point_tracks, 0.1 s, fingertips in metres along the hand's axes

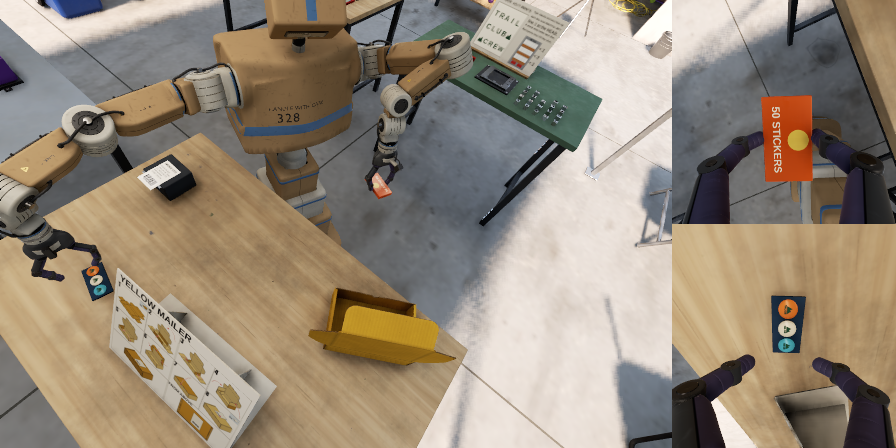R -698 125 821, -2 66 75, 80 -43 41, 64, tips 0 -41 141, 0 40 141. L 158 -143 1089, -4 67 74, -87 34 -36, 50, tips 0 38 146, 0 -29 146. Base. Camera 952, 15 -52 -84
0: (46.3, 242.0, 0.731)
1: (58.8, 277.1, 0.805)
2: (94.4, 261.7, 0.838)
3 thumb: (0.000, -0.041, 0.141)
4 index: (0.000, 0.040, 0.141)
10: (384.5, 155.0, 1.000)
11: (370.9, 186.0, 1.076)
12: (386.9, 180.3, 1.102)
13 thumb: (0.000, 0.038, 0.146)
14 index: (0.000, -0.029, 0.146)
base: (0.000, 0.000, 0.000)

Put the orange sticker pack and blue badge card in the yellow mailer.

0: (54.2, 246.2, 0.753)
1: (65.6, 280.1, 0.826)
2: (100.0, 264.9, 0.860)
4 index: (0.000, 0.040, 0.142)
10: (384.5, 154.9, 1.000)
11: (372.6, 185.2, 1.079)
12: (385.2, 180.8, 1.099)
13 thumb: (0.000, 0.021, 0.143)
14 index: (0.000, -0.003, 0.137)
